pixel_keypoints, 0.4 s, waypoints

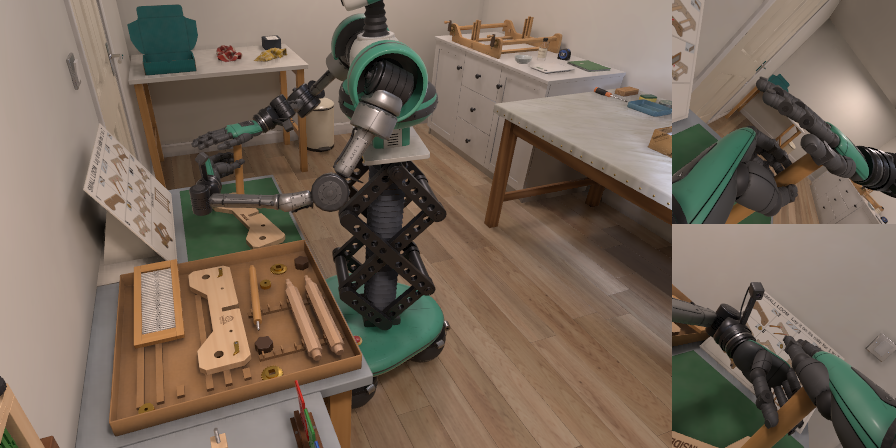R -309 -179 1351, -42 86 28, -76 -17 -62, 30, tips 55 104 74, 27 143 97, 4 154 102, -18 145 98, -39 119 90. L -290 -188 1363, 66 -37 65, 75 40 -53, 18, tips 14 -28 125, 21 -61 125, 4 -62 125, -12 -61 121, -28 -59 109. Base. Camera 750, 0 -84 -54

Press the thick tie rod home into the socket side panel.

R408356506402417508385410504t500500500i500500500m500500500r500500500l499504495 L365420499402403502397400497t503474491i500513496m500505498r500503499 B500500500
